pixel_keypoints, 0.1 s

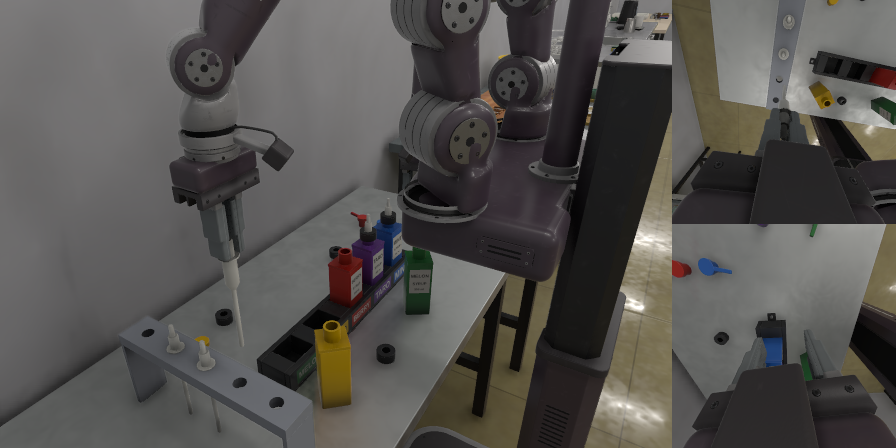R 208 -68 1198, 2 89 46, 90 18 -39, 56. L -139 27 620, 2 89 46, 55 -40 73, 14. Base. Camera 688, -3 -89 -46

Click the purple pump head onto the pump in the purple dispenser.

R592390517573457509604459525 L393364535410491524400500541 B500500500
